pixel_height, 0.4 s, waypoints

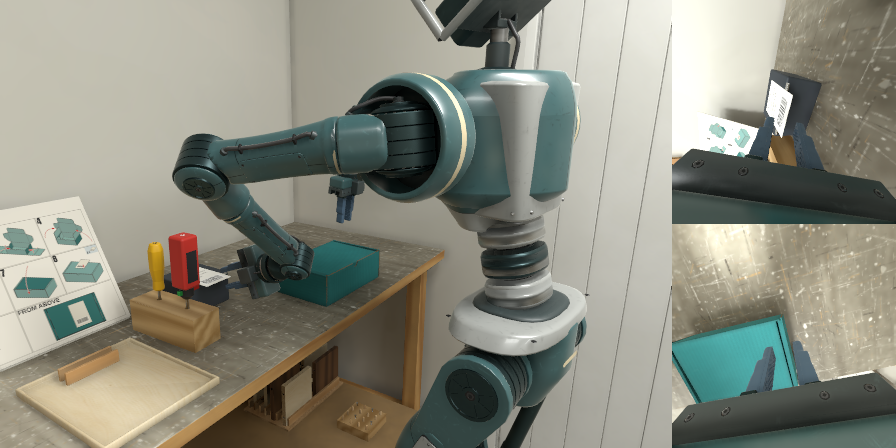R 23 353 1355, -9 99 5, 58 1 81, 26. L -240 413 1049, -78 37 51, 30 93 -21, 28. Base. Camera 507, 0 27 96, 100 0 0

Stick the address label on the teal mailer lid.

R343216153500500500500 L221278082501498500500 B500500500
